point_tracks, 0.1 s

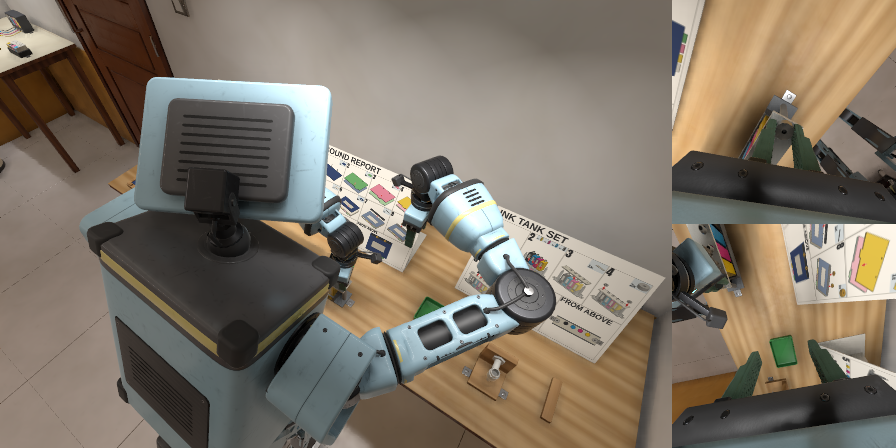R 210 25 943, 1 64 77, 57 -63 52, 65. L 25 173 1062, 1 64 76, -30 73 -61, 23. Base. Camera 1037, -1 -63 -77
0: (423.1, 201.3, 0.850)
1: (407.2, 243.2, 0.921)
2: (422.0, 222.2, 0.965)
10: (344.0, 258.2, 0.970)
11: (341.4, 287.3, 1.048)
12: (345.5, 275.4, 1.075)
base: (0.000, 0.000, 0.000)

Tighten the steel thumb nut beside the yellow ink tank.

0: (423.1, 201.2, 0.850)
1: (407.2, 243.1, 0.920)
2: (422.0, 222.2, 0.965)
10: (344.2, 258.2, 0.970)
11: (339.6, 289.1, 1.045)
12: (347.2, 273.7, 1.078)
